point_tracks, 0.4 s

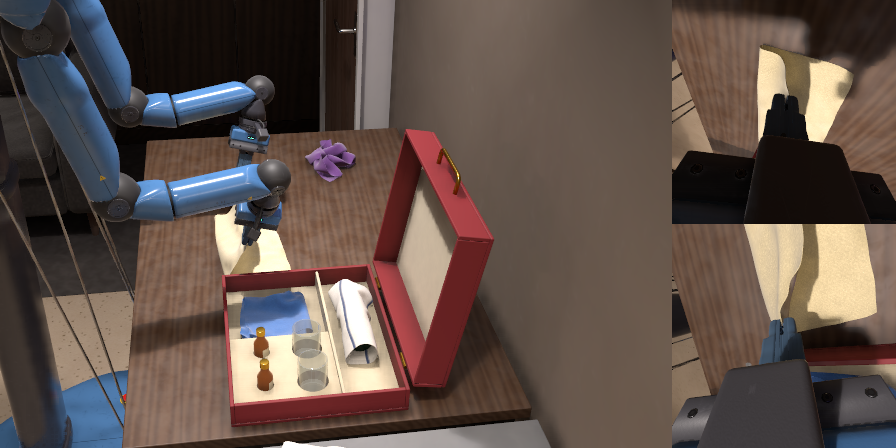R -200 31 1936, -31 57 76, 95 16 27, 2. L -242 -121 2165, -23 94 25, 95 16 27, 1. Base. Camera 1172, 1 -85 -53
0: (259.9, 205.7, 1.845)
1: (242.2, 235.9, 1.933)
2: (251.6, 237.4, 1.939)
10: (249.8, 130.1, 2.134)
11: (244.2, 176.4, 2.168)
12: (236.0, 174.9, 2.162)
base: (0.000, 0.000, 0.000)

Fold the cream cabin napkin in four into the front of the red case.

0: (280.0, 210.3, 1.866)
1: (256.9, 240.8, 1.946)
2: (267.0, 243.3, 1.953)
10: (267.7, 138.2, 2.150)
11: (257.4, 183.3, 2.182)
12: (249.9, 181.3, 2.176)
